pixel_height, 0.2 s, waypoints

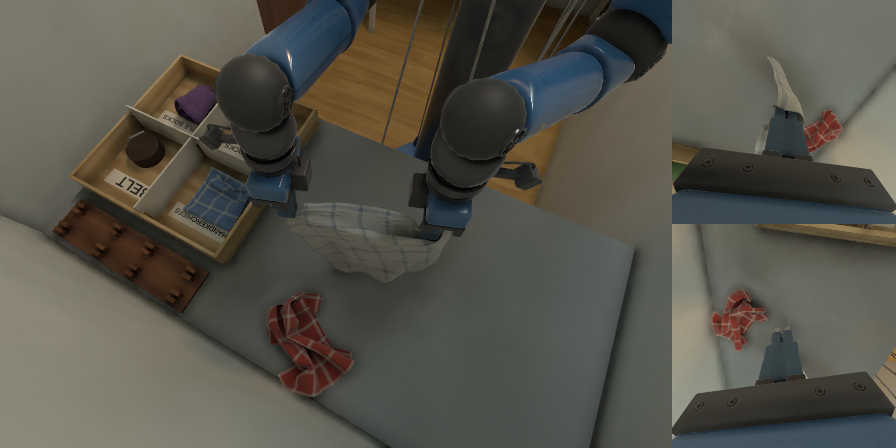R -100 488 226, -2 99 -12, 17 12 98, 2. L 124 488 186, -2 99 -12, -17 -12 -98, 2. Base. Camera 731, -4 93 37, 100 4 0

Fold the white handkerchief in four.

R287208236501500500498 L428229235501500500498 B500500500
